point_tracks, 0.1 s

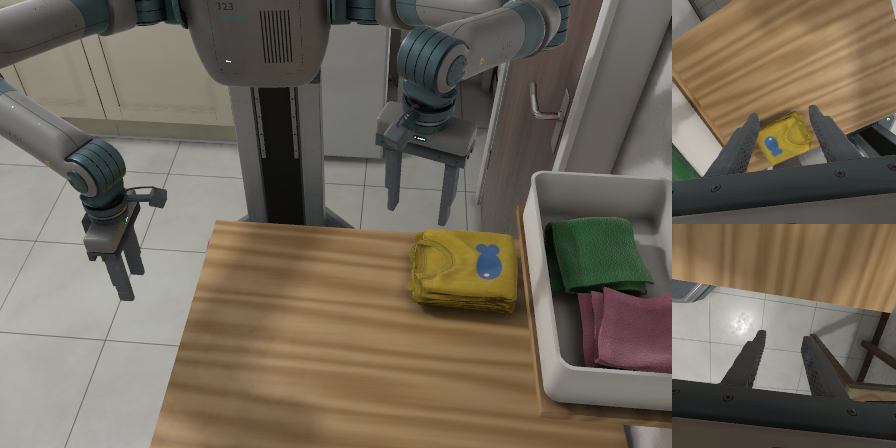R -365 102 1225, 1 72 69, -9 69 -72, 51. L 125 -25 1041, 2 70 72, -91 -29 30, 70. Base. Camera 1184, -1 -68 -74
0: (115.1, 232.1, 1.142)
1: (136.3, 265.8, 1.250)
2: (124.4, 295.4, 1.199)
10: (423.3, 145.1, 0.955)
11: (389.9, 198.5, 1.055)
12: (445.9, 215.2, 1.027)
base: (0.000, 0.000, 0.000)

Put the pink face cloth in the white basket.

0: (115.0, 232.1, 1.142)
1: (136.3, 265.8, 1.250)
2: (124.4, 295.4, 1.200)
10: (392.0, 159.2, 0.998)
11: (362.8, 206.4, 1.101)
12: (414.0, 225.9, 1.071)
